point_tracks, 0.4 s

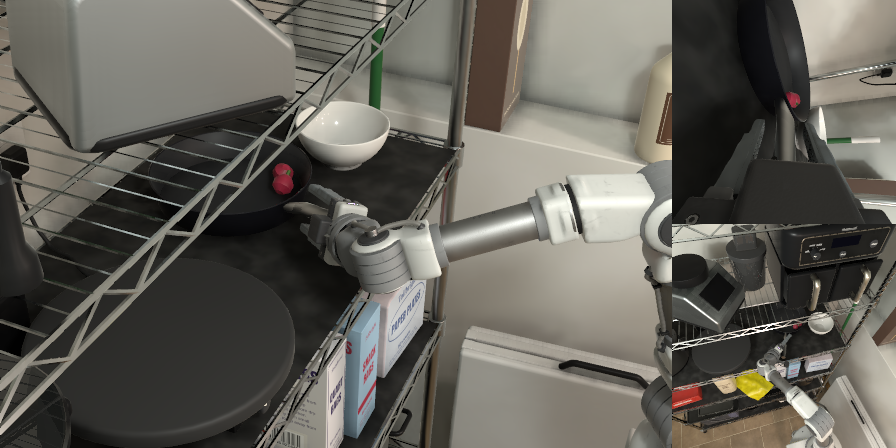R -33 -20 1378, -35 -26 90, 22 -96 -20, 46. Camera 801, 2 -83 -56
0: (342.5, 232.1, 1.270)
1: (306.8, 231.3, 1.385)
2: (316.7, 186.2, 1.371)

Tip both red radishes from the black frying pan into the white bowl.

0: (342.6, 231.9, 1.270)
1: (309.8, 217.7, 1.381)
2: (313.7, 199.8, 1.375)
